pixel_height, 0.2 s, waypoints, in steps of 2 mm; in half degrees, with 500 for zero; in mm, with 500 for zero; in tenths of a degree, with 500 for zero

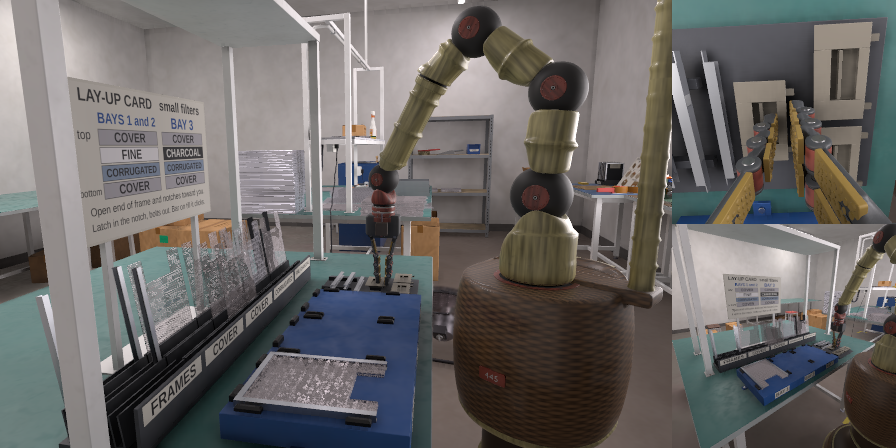R 127 365 1202, -1 100 0, 98 1 -22, 12. Base. Camera 1152, 0 17 98, 100 2 0

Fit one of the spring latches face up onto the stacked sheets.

R382276394500500500488
